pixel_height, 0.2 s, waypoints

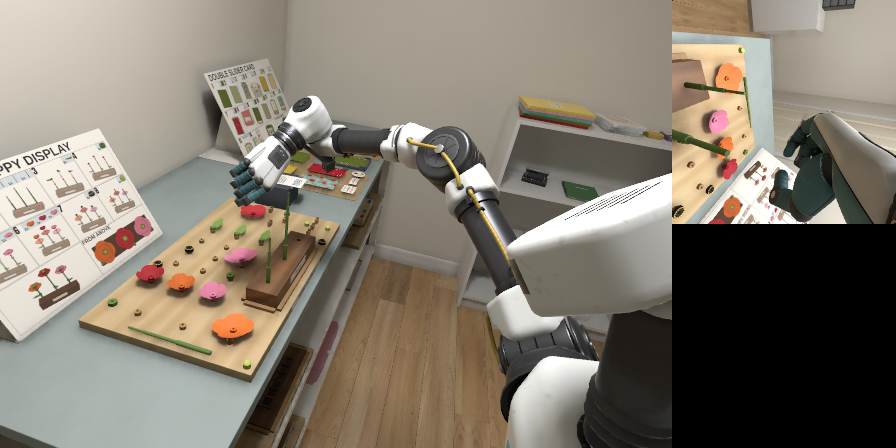R -160 382 755, -74 67 4, 2 8 -100, 8, tips 17 30 107, 18 63 108, 6 44 75, -10 40 67, -21 39 59. Base. Camera 618, 6 49 87, 99 -11 0

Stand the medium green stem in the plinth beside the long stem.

R236196236500500500501t500499500m500500500r500500500l500500500 B516519529
